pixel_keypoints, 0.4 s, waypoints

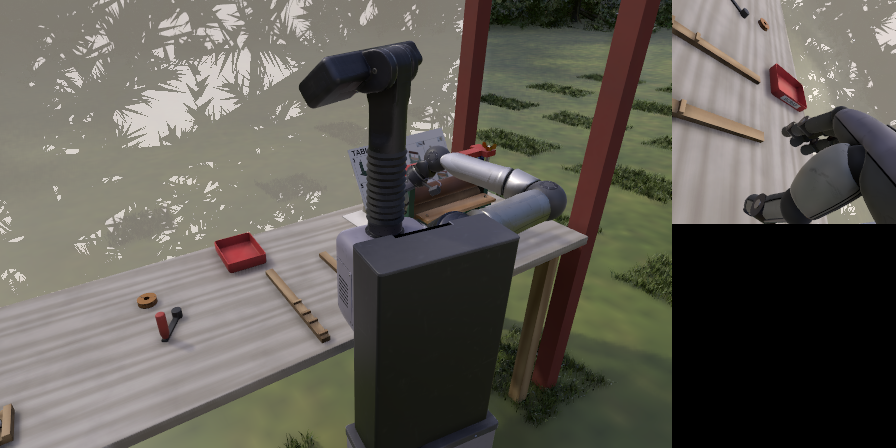R 153 -29 1302, -10 85 52, -99 -13 3, 66, tips 12 9 104, 18 87 105, 3 87 106, -11 87 102. Base. Camera 771, -3 -88 -47

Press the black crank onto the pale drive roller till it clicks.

R560426500t500500500i500502500m500500500r500500500 B501500636
